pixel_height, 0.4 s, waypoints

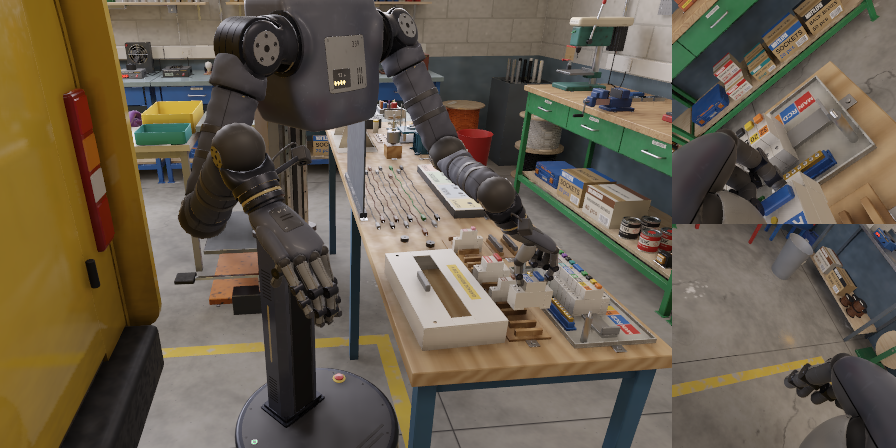R -47 381 599, 0 100 0, 73 0 -68, 96, tips 15 -12 123, 21 106 124, 4 106 125, -13 107 122, -28 104 102. L 425 551 922, 0 100 0, -99 0 -10, 24, tips 15 -19 124, 16 -72 125, 7 -44 66, -10 -40 58, -21 -40 53. Base. Camera 664, 0 41 91, 100 0 0

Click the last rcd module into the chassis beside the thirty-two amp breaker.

R303294283t500500500 L576280119500500500485t502484497i502517496m500499497r499498498l500499499
